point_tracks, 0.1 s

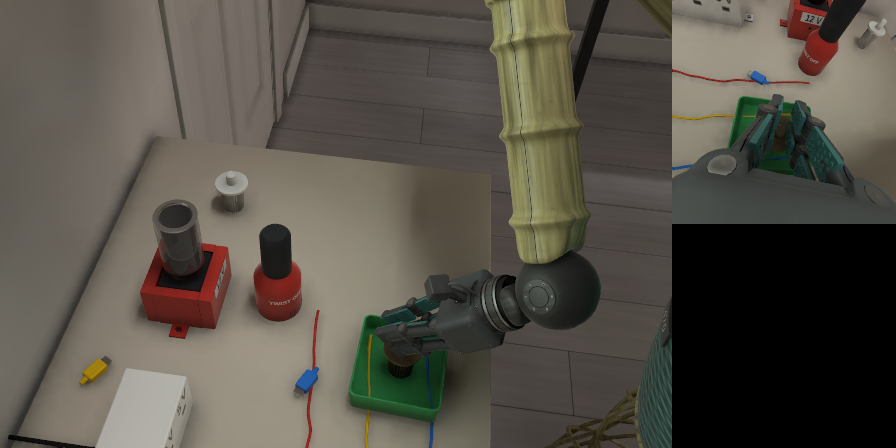R 83 138 943, -66 30 68, 34 -69 63, 14. Camera 1663, 2 -67 -74
0: (474.1, 310.6, 0.861)
1: (395.9, 341.8, 0.932)
2: (403.5, 320.7, 0.954)

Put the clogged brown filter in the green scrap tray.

0: (474.8, 310.4, 0.860)
1: (393.5, 349.9, 0.923)
2: (406.9, 312.7, 0.962)
